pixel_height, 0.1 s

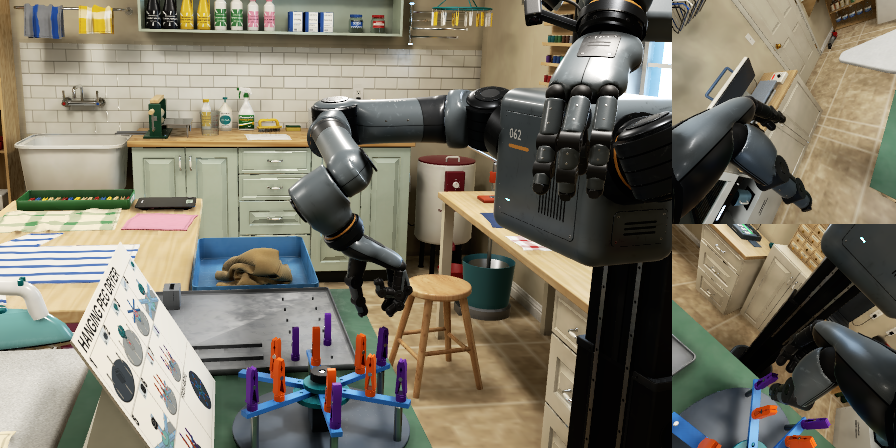R 73 429 1160, 1 100 2, 95 -2 31, 27, tips 17 25 123, 25 68 124, 6 69 125, -13 40 66. L 227 124 719, 1 100 0, 47 0 88, 96, tips 17 13 122, 29 -106 123, 6 -107 125, -18 -107 121. Base. Camera 605, 0 24 97, 100 -2 0

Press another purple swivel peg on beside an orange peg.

R368304178499537500501t500500500i500501500m500500500r500500500 L568171481 B500500500
